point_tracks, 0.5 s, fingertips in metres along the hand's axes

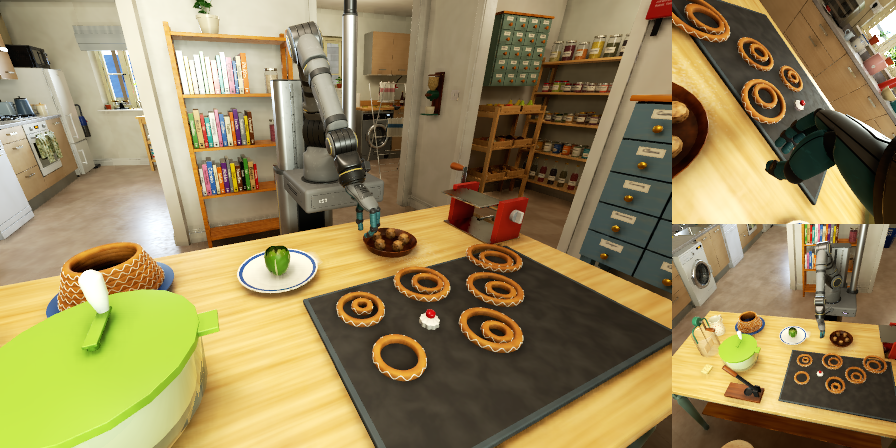R 72 14 738, -6 87 48, 55 43 -71, 20, tips 13 23 104, 17 56 105, 4 56 105. Base. Camera 433, -1 -91 -41
0: (369.7, 183.0, 0.679)
1: (359.2, 225.0, 0.752)
2: (369.3, 232.3, 0.723)
3 thumb: (0.013, 0.023, 0.104)
4 index: (0.017, 0.056, 0.105)
5 middle: (0.004, 0.056, 0.105)
base: (0.000, 0.000, 0.000)

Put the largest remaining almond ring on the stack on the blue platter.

0: (427.3, 187.5, 0.706)
1: (409.3, 229.2, 0.770)
2: (424.6, 234.4, 0.752)
